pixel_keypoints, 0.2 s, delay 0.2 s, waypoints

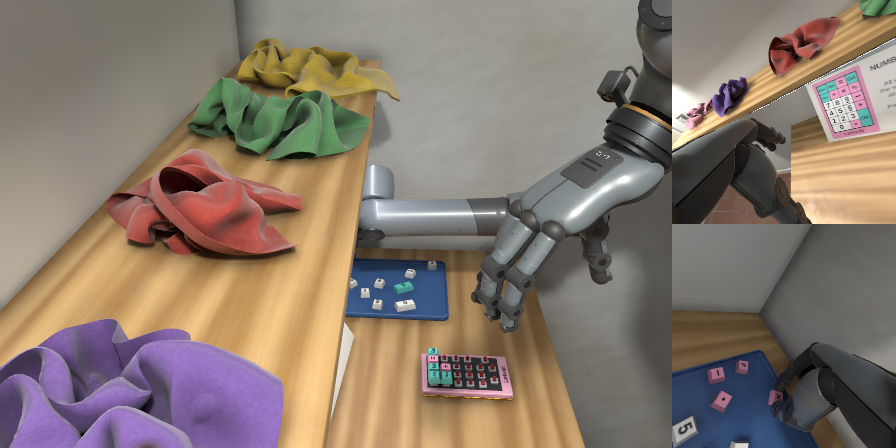R 20 64 1328, 3 88 47, -38 -43 82, 3, tips 17 32 123, 25 60 125, 6 44 73, -13 40 64. L 190 54 574, 3 88 47, 95 -17 27, 96, tips 17 13 122, 29 -106 123, 6 -107 125, -18 -107 121. Camera 715, -3 -88 -47

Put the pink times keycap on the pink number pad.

R507464499510544501507538497t500502500i500499500m500500500r500500500 L726405501760569502652608501
